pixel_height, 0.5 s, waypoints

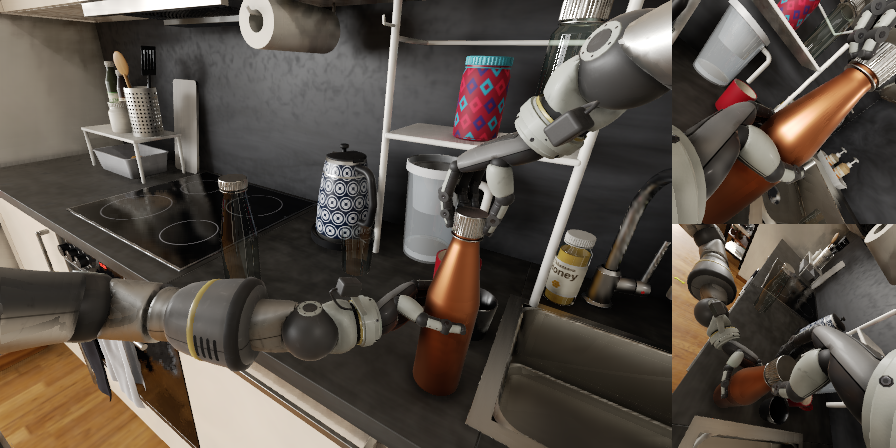R 163 168 371, 0 100 0, -66 0 75, 29, tips 6 18 104, 20 58 106, 5 61 106, -11 50 102, -23 52 92. L 175 299 369, 94 0 -35, -35 1 -94, 55, tips 12 -6 104, 18 -74 105, 4 -74 105, -10 -75 102, -23 -81 90. Camera 433, 1 43 90, 100 -3 0

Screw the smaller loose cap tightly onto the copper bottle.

R469221265500501500502t498499500i501501500m500502500r500503500l500501500 L456312129499498500503t500501500i500498500m500498500r500499500l500499500
